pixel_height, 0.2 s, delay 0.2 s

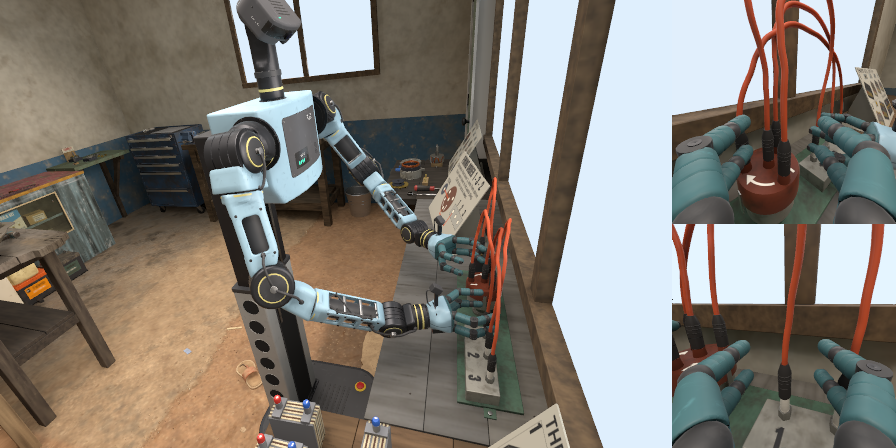R 286 584 638, 100 -2 -1, -1 0 -100, 70, tips 18 -43 131, 19 43 131, -19 42 131, -19 -43 131. L 299 534 779, 49 -1 -87, -87 0 -49, 69, tips 18 43 131, 19 -43 131, -19 -43 131, -19 43 131. Base. Camera 708, -5 44 89, 99 11 0

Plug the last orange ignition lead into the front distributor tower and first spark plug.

R483309124500500500501t500500500i500501500m500502500r500500500 L469259174500500500501t500501500i500499500m500499500r500501500 B500500500
